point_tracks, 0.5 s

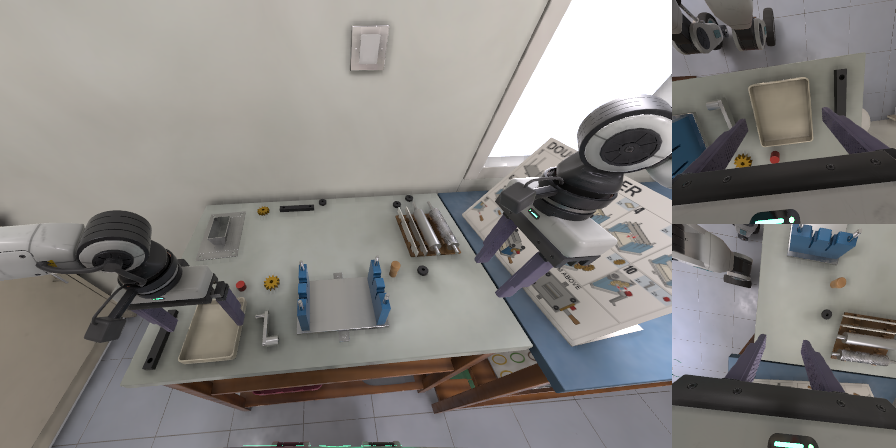R 290 90 411, 0 70 72, -9 -71 69, 60. L -271 201 466, 0 70 72, -100 7 -6, 128. Base. Head 0 46. Camera 535, 0 -70 -72
0: (534.9, 227.6, 0.324)
1: (506.8, 292.6, 0.383)
2: (481.4, 254.4, 0.438)
10: (174.6, 292.6, 0.380)
11: (167.6, 323.1, 0.461)
12: (240.8, 316.6, 0.470)
base: (0.000, 0.000, 0.000)
head: (-0.001, 0.800)

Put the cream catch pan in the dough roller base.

0: (534.7, 227.6, 0.325)
1: (506.7, 292.6, 0.383)
2: (481.3, 254.4, 0.439)
10: (188.0, 302.9, 0.411)
11: (179.2, 329.5, 0.493)
12: (247.5, 323.9, 0.501)
head: (-0.003, 0.800)
